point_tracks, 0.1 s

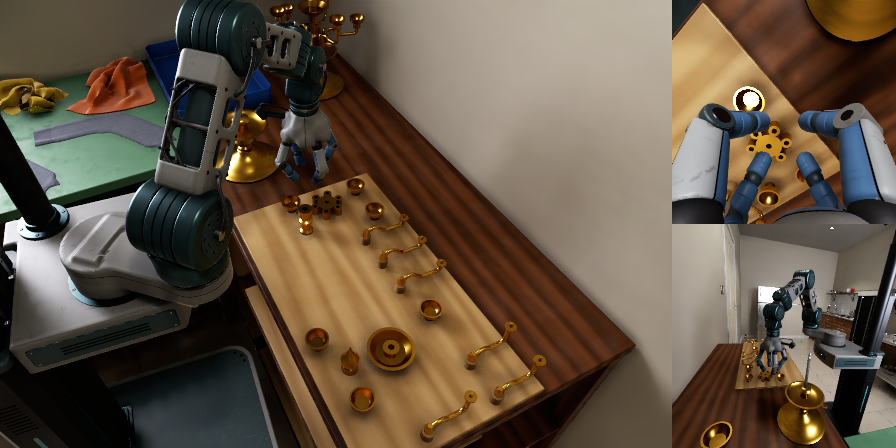R -63 -124 1161, 0 69 72, 85 -38 36, 50, tips 0 -34 158, 34 0 157, 0 34 157, -34 0 157. Base. Camera 853, -1 -69 -72
0: (304.7, 123.8, 1.075)
1: (293.4, 173.3, 1.149)
2: (320.3, 162.8, 1.174)
3: (0.000, -0.034, 0.158)
4: (0.034, 0.000, 0.157)
5: (0.000, 0.034, 0.157)
6: (-0.034, 0.000, 0.157)
base: (0.000, 0.000, 0.000)

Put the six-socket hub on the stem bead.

0: (317.3, 139.3, 1.074)
1: (306.9, 189.1, 1.146)
2: (331.0, 175.8, 1.176)
4: (0.034, 0.000, 0.158)
